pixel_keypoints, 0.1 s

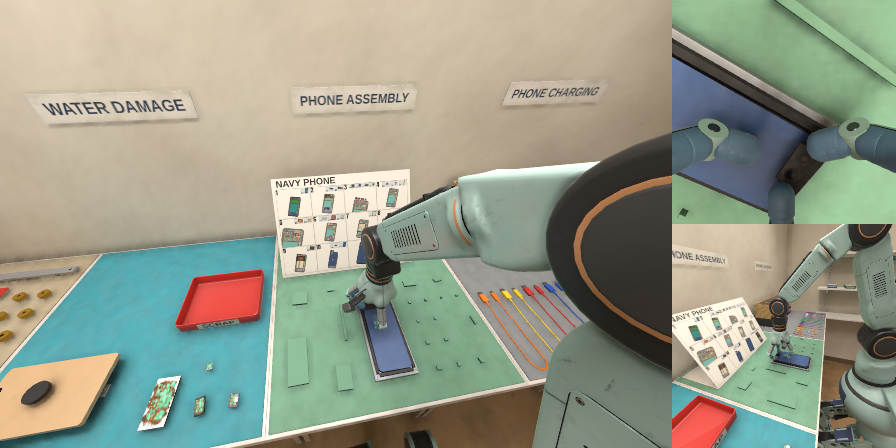R 95 228 591, 0 77 64, -18 -63 76, 35, tips 0 -25 131, 23 11 132, -23 11 132. Base. Camera 576, 0 -77 -64

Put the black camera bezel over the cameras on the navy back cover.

R540587504537639513533618494t500500500i496500499m504500499 B500500500
